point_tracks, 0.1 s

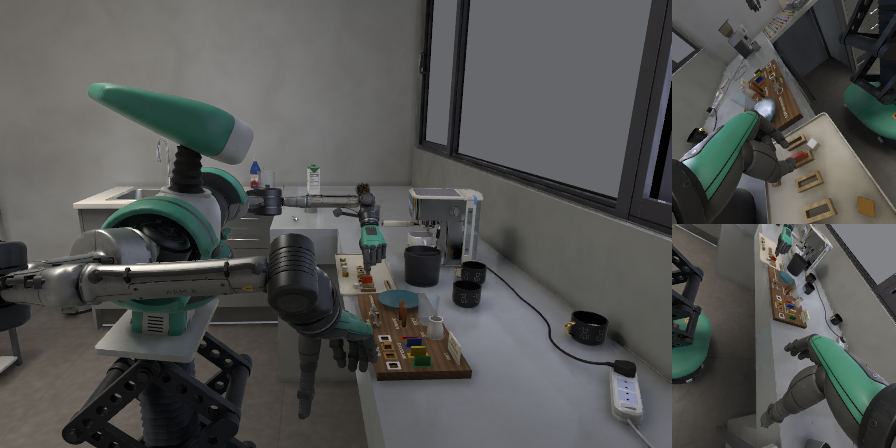R -12 213 584, -1 97 25, 45 -22 87, 96, tips 15 -12 123, 21 106 124, 4 106 125, -13 107 122, -28 104 102. L 99 142 1369, 0 98 18, -10 -18 98, 8, tips 15 -31 124, 15 -63 126, 6 -44 74, -10 -41 66, -21 -39 59. Base. Camera 1395, 1 -97 -25
0: (326.5, 299.2, 0.553)
1: (303.9, 407.2, 0.533)
2: (344.6, 360.5, 0.634)
3: (0.015, -0.012, 0.123)
4: (0.021, 0.106, 0.124)
5: (0.004, 0.106, 0.125)
6: (-0.013, 0.107, 0.122)
7: (-0.028, 0.104, 0.102)
10: (366.9, 230.7, 1.348)
11: (365.7, 266.8, 1.383)
12: (367.2, 269.2, 1.356)
13: (0.015, -0.031, 0.124)
14: (0.015, -0.063, 0.126)
15: (0.006, -0.044, 0.074)
16: (-0.010, -0.041, 0.066)
17: (-0.021, -0.039, 0.059)
base: (0.000, 0.000, 0.000)

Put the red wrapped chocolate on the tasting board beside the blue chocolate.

0: (326.5, 299.3, 0.553)
1: (303.9, 407.2, 0.533)
2: (344.6, 360.5, 0.634)
10: (366.8, 231.9, 1.348)
11: (365.6, 268.0, 1.383)
12: (367.0, 270.5, 1.356)
15: (0.006, -0.044, 0.075)
16: (-0.010, -0.040, 0.066)
